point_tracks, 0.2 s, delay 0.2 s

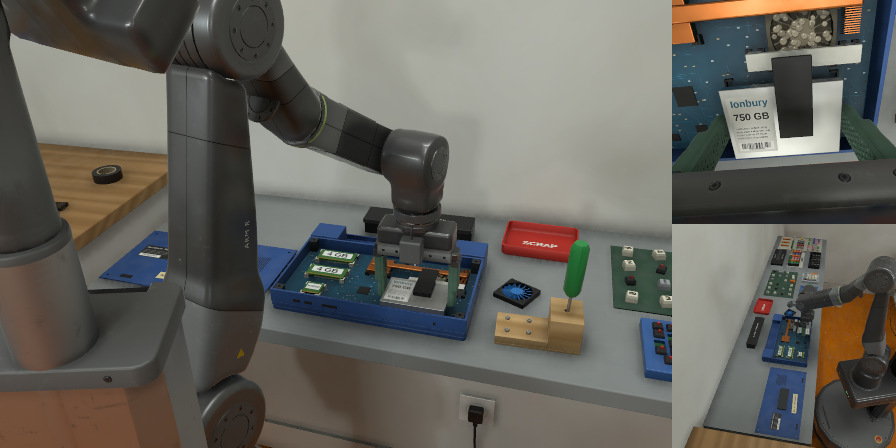R 126 106 994, 5 88 47, 94 11 -32, 99. Base. Camera 1438, -5 -88 -47
0: (416.1, 223.1, 0.938)
1: (378.9, 285.2, 1.013)
2: (453.7, 296.4, 0.975)
base: (0.000, 0.000, 0.000)

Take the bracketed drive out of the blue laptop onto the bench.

0: (395.7, 181.1, 0.939)
1: (364.6, 244.5, 1.018)
2: (429.6, 257.7, 0.972)
base: (0.000, 0.000, 0.001)
